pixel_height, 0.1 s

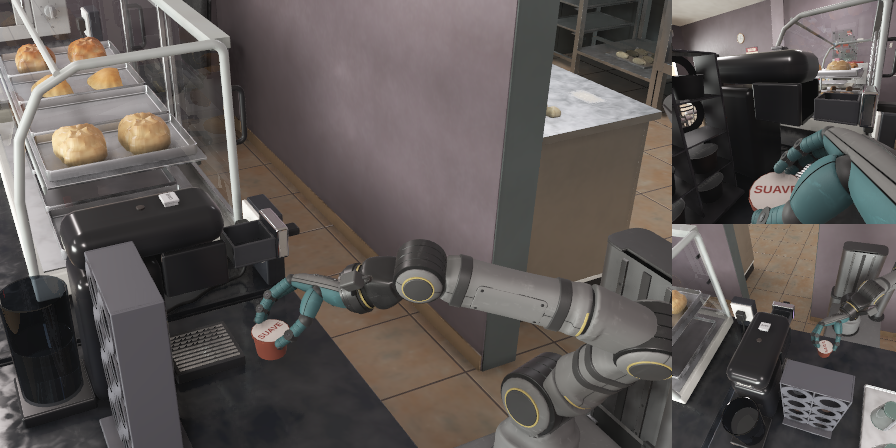R -91 644 884, -68 64 -35, -54 -13 83, 40, tips 12 11 105, 18 61 105, 4 66 106. Camera 781, 0 48 88, 100 1 0

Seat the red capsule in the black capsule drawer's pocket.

R300300169500500499484t500507499i500498500m500495499
